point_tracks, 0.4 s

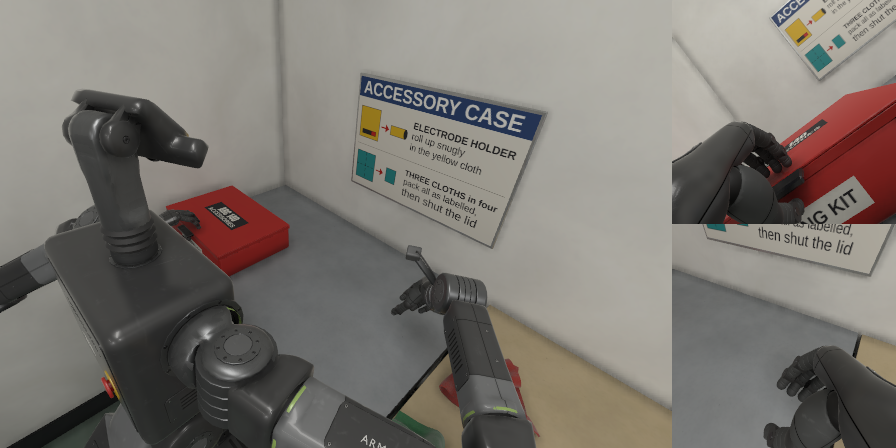R 152 187 758, -55 56 63, 56 -31 77, 40, tips 15 20 124, 21 74 126, 4 74 125, -13 75 122, -28 77 109. L -494 26 1116, 49 38 79, -59 81 -2, 37, tips 15 -20 124, 21 -72 125, 4 -73 126, -13 -74 122, -28 -76 109. Base. Camera 1559, 5 -83 -55
0: (438.5, 280.2, 0.683)
1: (394.8, 309.8, 0.736)
2: (405.3, 297.1, 0.781)
3: (0.015, 0.020, 0.124)
4: (0.021, 0.074, 0.126)
5: (0.004, 0.074, 0.125)
6: (-0.013, 0.075, 0.122)
7: (-0.028, 0.077, 0.109)
10: (159.3, 217.0, 1.021)
11: (186.2, 237.4, 1.115)
12: (196.2, 223.9, 1.116)
13: (0.015, -0.020, 0.124)
14: (0.021, -0.072, 0.125)
15: (0.004, -0.073, 0.126)
16: (-0.013, -0.074, 0.122)
17: (-0.028, -0.076, 0.109)
base: (0.000, 0.000, 0.000)

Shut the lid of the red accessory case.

0: (438.4, 280.1, 0.682)
1: (394.7, 309.8, 0.735)
2: (405.2, 297.1, 0.780)
3: (0.015, 0.019, 0.124)
7: (-0.027, 0.076, 0.109)
10: (159.9, 216.9, 1.023)
11: (186.0, 238.3, 1.115)
12: (196.2, 225.2, 1.118)
13: (0.015, -0.017, 0.124)
14: (0.021, -0.075, 0.125)
15: (0.004, -0.067, 0.124)
16: (-0.013, -0.077, 0.122)
17: (-0.028, -0.079, 0.109)
base: (0.000, 0.000, 0.001)
